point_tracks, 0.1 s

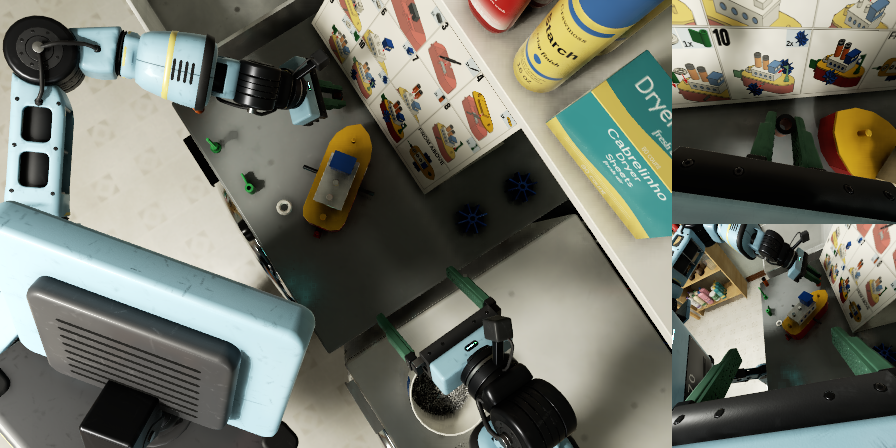R 116 105 745, -51 -56 65, 83 -52 21, 110. L 1 -246 1040, 63 -9 77, 25 97 -9, 20. Base. Camera 1069, 0 -8 -100
0: (478.4, 361.9, 0.668)
1: (380.9, 324.6, 0.732)
2: (455.9, 273.3, 0.759)
10: (293.1, 89.6, 0.947)
11: (338.3, 105.6, 1.039)
12: (333.2, 86.2, 1.042)
base: (0.000, 0.000, 0.000)

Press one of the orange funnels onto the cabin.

0: (478.4, 362.2, 0.668)
1: (380.9, 324.9, 0.732)
2: (455.9, 273.5, 0.759)
10: (291.8, 82.1, 0.908)
11: (338.1, 97.1, 1.000)
12: (334.5, 82.5, 1.003)
